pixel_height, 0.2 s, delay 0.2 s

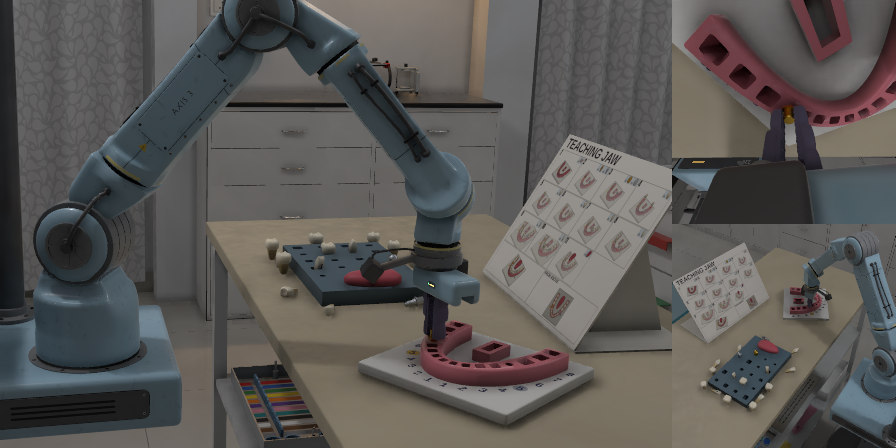R 148 435 1262, 0 100 0, 45 0 -89, 11. Base. Camera 494, 1 23 97, 100 -3 0

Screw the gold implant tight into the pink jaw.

R435326059500600499497 B500500500
